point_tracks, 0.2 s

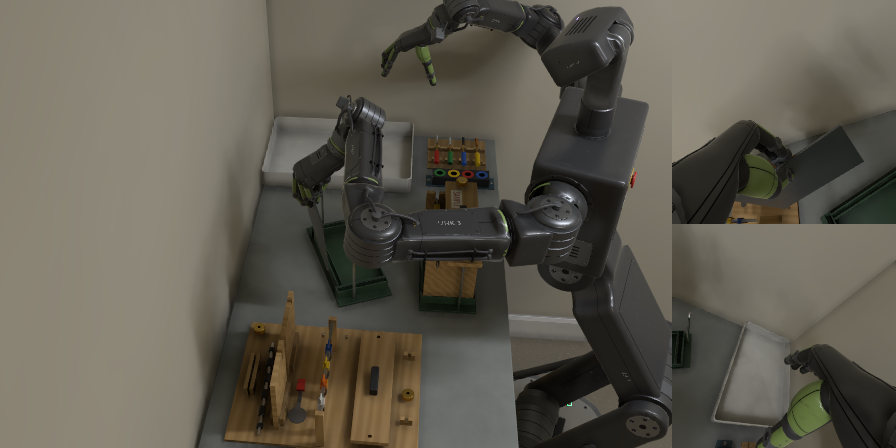R 171 -346 1974, 1 75 67, -92 -25 30, 96, tips 15 -12 123, 21 106 124, 4 106 125, -13 107 122, -28 104 102. L -48 -52 1750, 1 75 66, 97 -15 16, 0, tips 16 -41 123, 24 -53 125, 7 -53 125, -9 -40 59, -20 -38 54. Base. Camera 1390, -1 -74 -67
0: (410.6, 28.9, 1.894)
1: (431.8, 80.0, 1.956)
2: (384.9, 70.0, 1.991)
3: (0.015, -0.012, 0.123)
4: (0.021, 0.106, 0.124)
5: (0.004, 0.106, 0.125)
6: (-0.013, 0.107, 0.122)
7: (-0.028, 0.104, 0.102)
10: (310.1, 151.4, 1.670)
11: (316.4, 197.2, 1.752)
12: (306.9, 198.6, 1.748)
13: (0.016, -0.041, 0.123)
14: (0.024, -0.053, 0.125)
15: (0.007, -0.053, 0.125)
16: (-0.009, -0.040, 0.059)
17: (-0.020, -0.038, 0.054)
base: (0.000, 0.000, 0.000)

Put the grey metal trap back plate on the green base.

0: (410.5, 28.9, 1.893)
1: (431.7, 80.0, 1.956)
2: (384.8, 70.0, 1.991)
10: (316.3, 157.4, 1.710)
11: (322.0, 201.6, 1.792)
12: (312.9, 203.1, 1.789)
13: (0.021, -0.079, 0.100)
14: (0.019, -0.033, 0.115)
15: (0.004, -0.033, 0.113)
16: (-0.010, -0.040, 0.059)
